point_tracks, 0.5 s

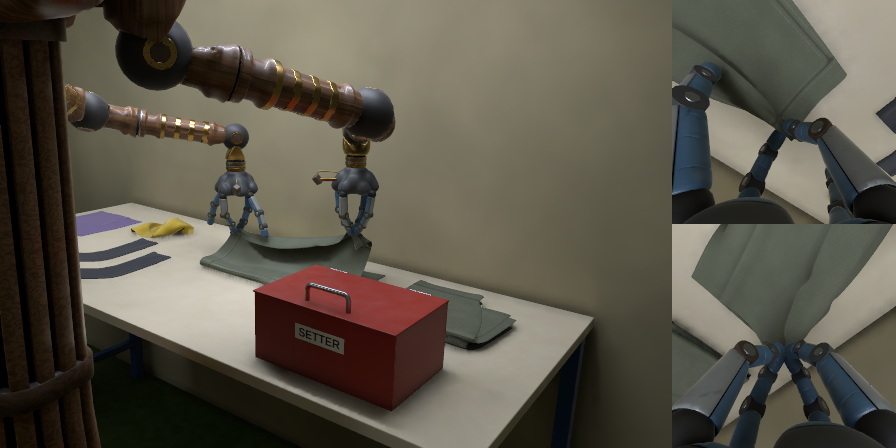R 51 12 1776, -2 97 26, 58 -20 79, 5, tips 0 -12 179, 12 3 179, 2 12 179, -10 -3 179. L -311 10 1934, -2 97 26, -57 20 -79, 1, tips 0 11 180, 115 0 177, 1 -10 177, -115 0 177. Base. Camera 626, 3 -96 -26
0: (354.1, 186.3, 1.746)
1: (350.4, 228.1, 1.767)
2: (355.2, 226.3, 1.786)
3: (0.000, -0.012, 0.179)
4: (0.012, 0.003, 0.179)
5: (0.002, 0.012, 0.179)
6: (-0.010, -0.003, 0.179)
10: (235.2, 188.5, 1.903)
11: (233.5, 226.7, 1.926)
12: (238.3, 225.4, 1.943)
13: (0.000, 0.011, 0.180)
14: (0.115, 0.000, 0.177)
15: (0.001, -0.010, 0.177)
16: (-0.115, 0.000, 0.177)
base: (0.000, 0.000, 0.000)

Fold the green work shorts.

0: (359.0, 203.1, 1.778)
1: (354.6, 243.9, 1.797)
2: (358.3, 242.7, 1.813)
3: (0.000, 0.009, 0.165)
4: (-0.020, 0.000, 0.157)
5: (0.000, -0.020, 0.157)
6: (0.022, 0.000, 0.156)
10: (239.5, 198.2, 1.930)
11: (234.7, 236.0, 1.943)
12: (239.1, 235.4, 1.959)
13: (0.000, -0.011, 0.165)
15: (0.000, 0.019, 0.157)
